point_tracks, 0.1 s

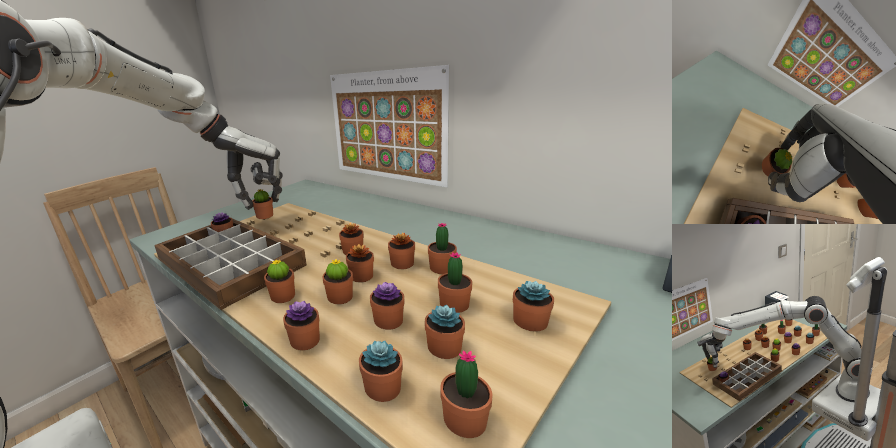R -186 -65 939, 10 92 39, 86 -28 42, 27, tips 21 33 177, 21 101 178, 9 61 93, -14 58 83, -30 58 75. Base. Camera 375, -10 -92 -39
0: (251.5, 149.5, 0.893)
1: (251.7, 199.4, 0.930)
2: (269.4, 194.8, 0.949)
3: (0.021, 0.033, 0.177)
4: (0.021, 0.101, 0.178)
5: (0.009, 0.061, 0.093)
6: (-0.014, 0.058, 0.083)
7: (-0.030, 0.058, 0.075)
base: (0.000, 0.000, 0.000)

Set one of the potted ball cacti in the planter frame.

0: (236.8, 140.4, 0.854)
1: (240.6, 192.2, 0.892)
2: (253.4, 188.8, 0.907)
3: (0.021, 0.040, 0.176)
4: (0.022, 0.094, 0.176)
5: (0.009, 0.064, 0.092)
6: (-0.014, 0.060, 0.082)
7: (-0.030, 0.059, 0.074)
